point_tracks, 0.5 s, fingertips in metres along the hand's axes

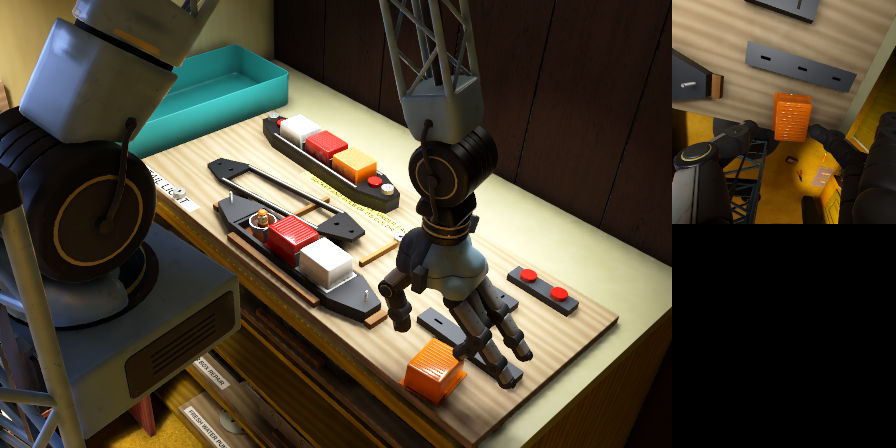R 134 153 1024, -1 81 59, 82 35 -46, 69, tips 0 -47 176, 30 122 159, 0 45 178, -30 125 157. Base. Camera 827, 4 -80 -60
0: (439.3, 265.6, 0.954)
1: (403.5, 319.2, 1.045)
2: (459.3, 345.7, 1.004)
3 thumb: (0.000, -0.047, 0.176)
4 index: (0.030, 0.122, 0.159)
5 middle: (0.000, 0.045, 0.178)
6 ring: (-0.030, 0.125, 0.157)
base: (0.000, 0.000, 0.000)

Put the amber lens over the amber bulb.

0: (446.9, 273.4, 0.947)
1: (411.9, 326.4, 1.039)
2: (466.8, 355.2, 0.994)
3 thumb: (0.000, -0.048, 0.176)
4 index: (0.030, 0.124, 0.158)
